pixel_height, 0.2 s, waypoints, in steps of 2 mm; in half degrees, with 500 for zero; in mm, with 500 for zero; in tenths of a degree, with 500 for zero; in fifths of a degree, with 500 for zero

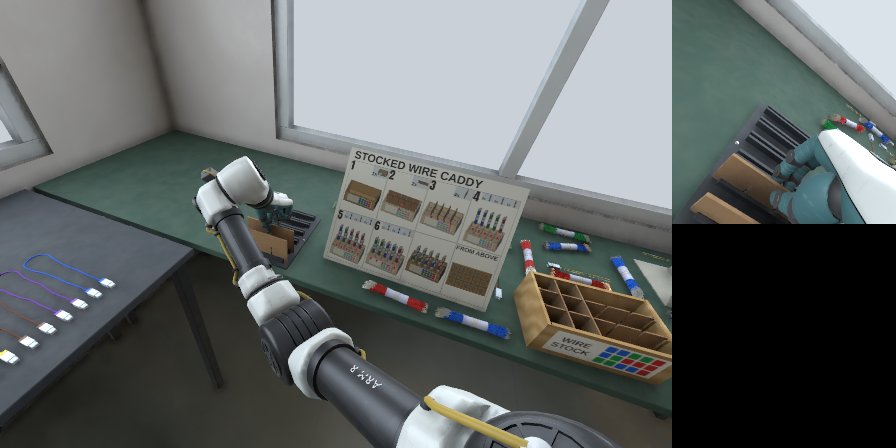R -128 482 589, 0 100 0, 35 0 94, 0, tips 16 42 124, 24 53 125, 6 54 125, -10 40 61, -20 38 54. Base. Head -40 32. Camera 1338, 6 61 79, 100 -9 0

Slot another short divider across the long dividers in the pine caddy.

R269221435t503531484i495485493m499485492r500500501l501500500 B500500500 E501500
